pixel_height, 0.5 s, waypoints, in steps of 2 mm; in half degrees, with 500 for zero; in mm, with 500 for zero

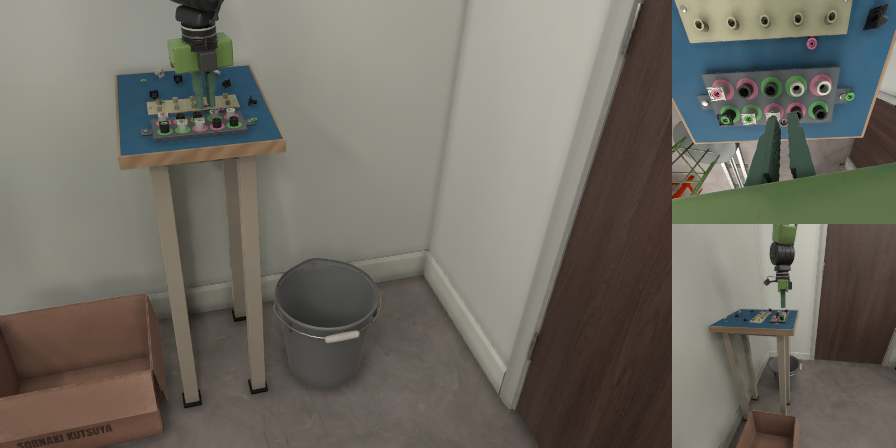R -236 553 1155, 0 100 0, 88 0 48, 12. Camera 1401, 2 58 81, 100 -4 0

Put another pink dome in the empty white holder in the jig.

R198115418499494500497
